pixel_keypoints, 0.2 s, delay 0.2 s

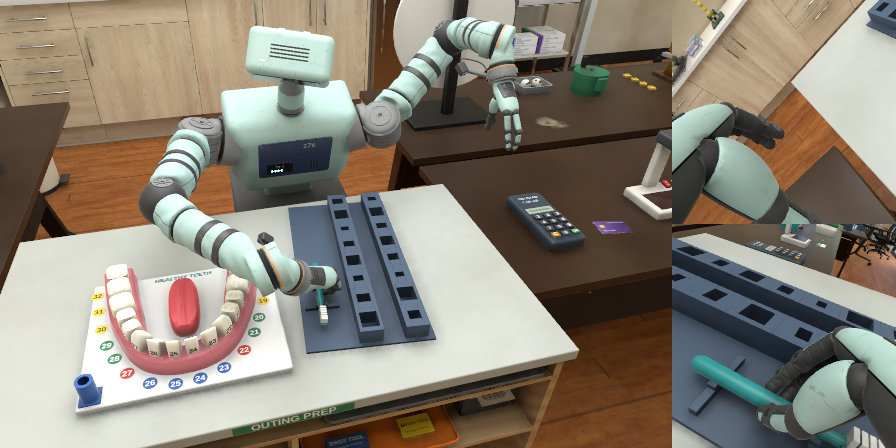R -34 126 1040, -9 42 90, 98 -10 14, 10, tips 13 27 105, 18 49 106, 3 50 105. L 361 -195 1158, -1 81 58, -26 -57 78, 81, tips 13 10 103, 18 -89 104, 3 -90 105. Base. Camera 733, 0 -81 -58

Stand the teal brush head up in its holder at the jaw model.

R486530469477566473487565471t501518493i499487495m500494497 L671289500 B500500500
